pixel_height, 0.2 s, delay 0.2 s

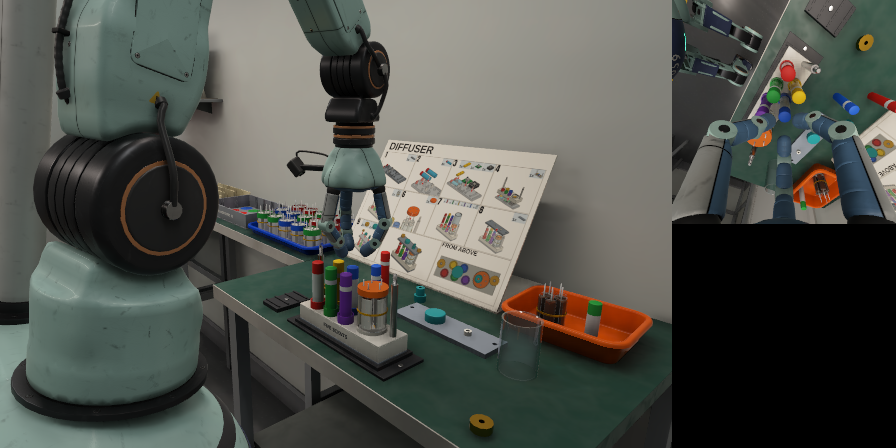R 25 213 687, 0 100 0, 75 0 67, 23, tips 0 -20 146, 17 10 146, -17 10 146. Base. Camera 360, 0 25 97, 100 0 0

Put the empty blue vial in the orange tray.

R352252135500505499501t500500500i499500500m500499500
